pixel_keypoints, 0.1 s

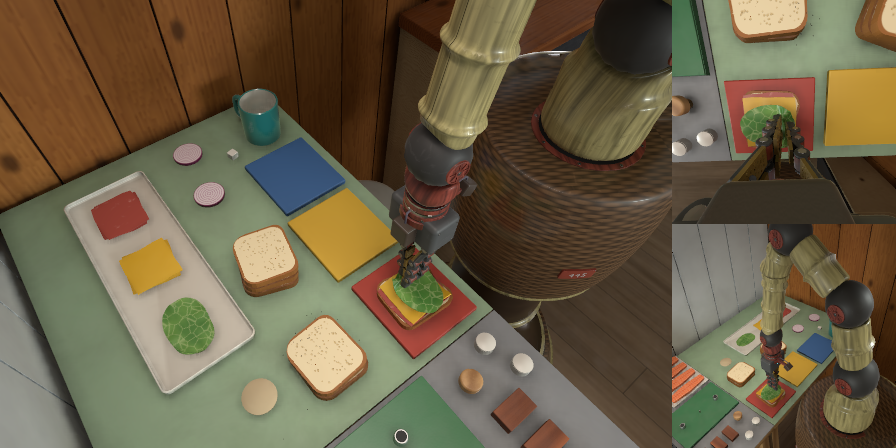R 124 79 804, 0 60 80, -61 -63 47, 6. Base. Camera 759, 0 -59 -80

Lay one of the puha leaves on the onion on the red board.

R580501500580580493561549507 B500500500
